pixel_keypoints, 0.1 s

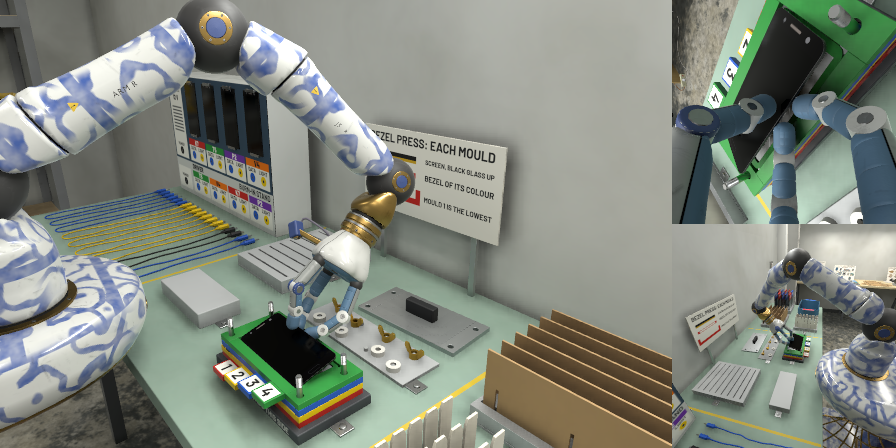R -49 146 746, -53 84 -15, 59 49 65, 16, tips 0 -16 146, 14 8 146, -13 8 146. Base. Camera 473, -2 -94 -35

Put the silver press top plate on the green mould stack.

R512542506463639508476651504t500500500i501501500m500500500 B500500500
